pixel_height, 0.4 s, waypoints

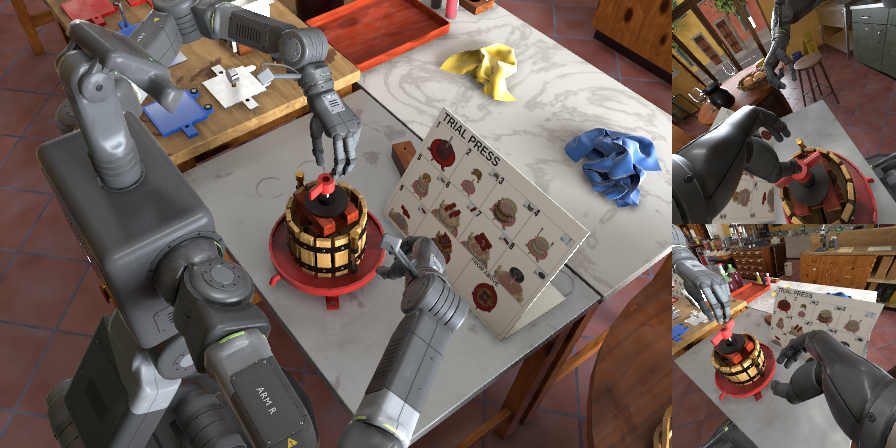R 88 884 633, -52 74 43, 64 0 77, 27, tips 15 26 125, 23 67 125, 6 68 125, -10 40 66, -21 39 60. L -17 870 849, -6 96 -27, -65 17 74, 36, tips 15 -21 124, 24 -72 125, 7 -72 125, -10 -40 64, -22 -40 57. Base. Camera 1185, 0 78 63, 100 0 0

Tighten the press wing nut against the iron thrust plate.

R389261301500500500501t500499500m500500500r500500500l501500500 L331170316494507478499t500500500i500500500m500500500r500500502l500500502 B500500500
